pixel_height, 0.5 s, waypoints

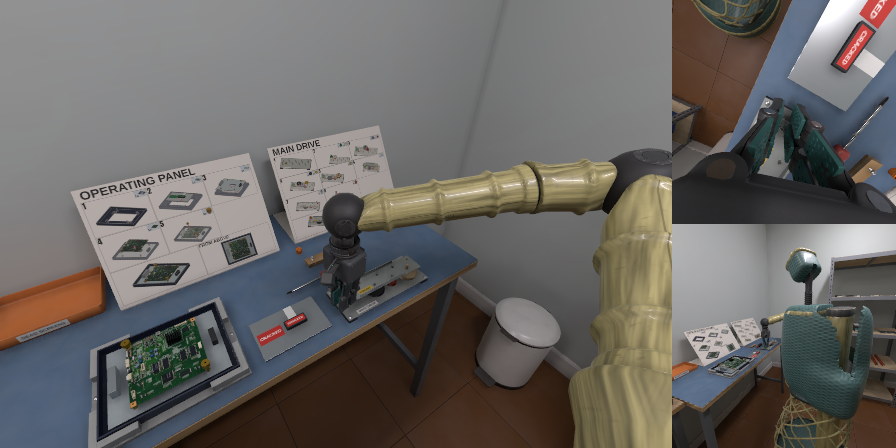R 18 551 475, 0 100 0, -70 0 71, 13. Base. Head -20 35. Camera 606, 0 58 81, 100 0 0

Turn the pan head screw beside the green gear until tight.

R348298055499386500500 B500500500 E501500
